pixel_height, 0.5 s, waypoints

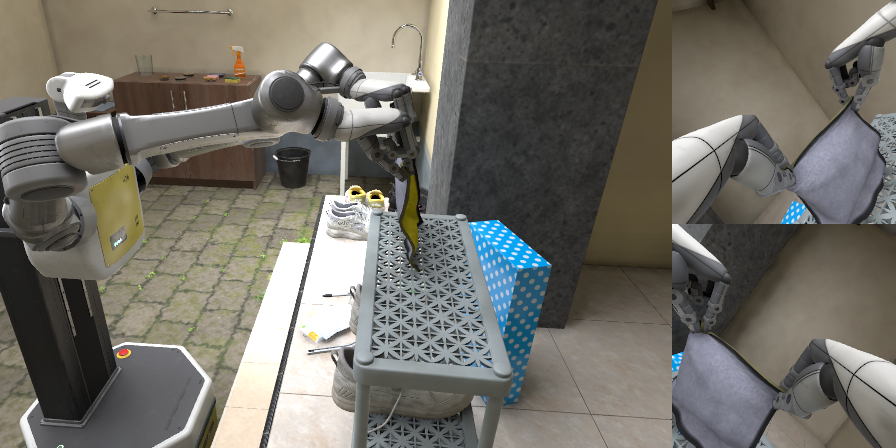R 118 272 749, 52 85 8, 84 -53 13, 0, tips 17 42 135, 18 55 136, 7 48 68, -11 47 60. L 139 273 928, 45 85 -28, -72 53 45, 0, tips 17 -41 135, 18 -54 135, 7 -48 68, -11 -46 60. Camera 972, 1 45 90, 100 -2 0

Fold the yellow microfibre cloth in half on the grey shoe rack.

R435205640501501499501t505537482i507466480m500500500r500500500 L429169638499499499500t505464483i507533481m500500500r500501501
